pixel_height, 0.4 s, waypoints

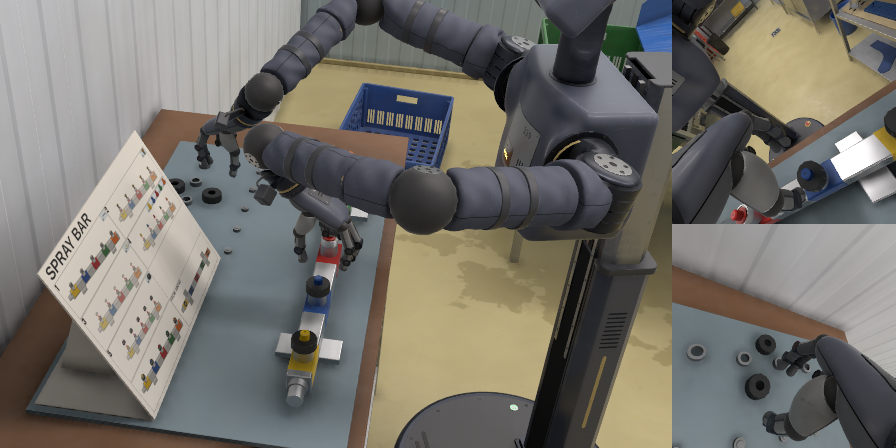R -186 965 1579, 1 100 0, -82 1 57, 53, tips 15 13 124, 24 81 126, 7 81 126, -10 40 66, -22 39 60. L 29 911 1207, 0 100 0, -99 0 13, 53, tips 15 -12 124, 23 -81 126, 6 -81 125, -10 -40 66, -22 -40 59. Camera 1063, 3 57 82, 100 -5 0

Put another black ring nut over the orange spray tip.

R182169064500489501501t500500500i500500500m500500500r500500500l500500500 L323257152500500500501t500500500i500500500m500500500l501501501
